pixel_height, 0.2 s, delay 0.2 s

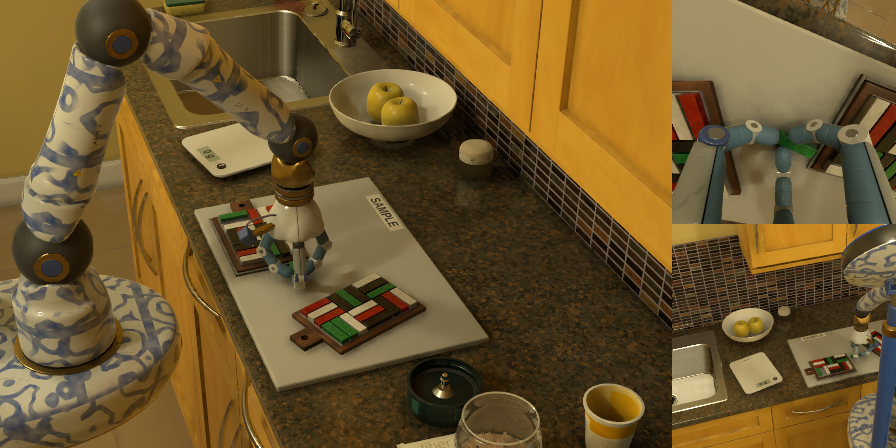R -69 1035 1444, 0 100 -1, -15 1 99, 15, tips 0 -15 132, 14 7 133, -14 7 133. Base. Camera 1056, 0 54 84, 100 1 0

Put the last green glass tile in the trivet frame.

R287258045500521500498t500500500i498500499m502500499 B500500500
